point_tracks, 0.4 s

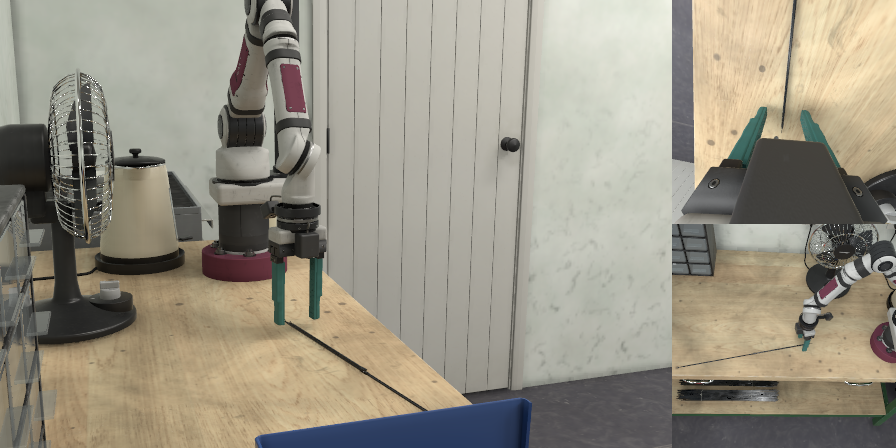R -60 139 1160, -2 98 20, -86 9 -50, 50. Camera 398, 0 -98 -20
0: (296.7, 237.3, 1.136)
1: (315.7, 309.4, 1.177)
2: (275.9, 316.0, 1.142)

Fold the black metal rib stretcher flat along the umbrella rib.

0: (297.8, 190.7, 1.114)
1: (325.7, 264.8, 1.163)
2: (267.5, 272.5, 1.113)
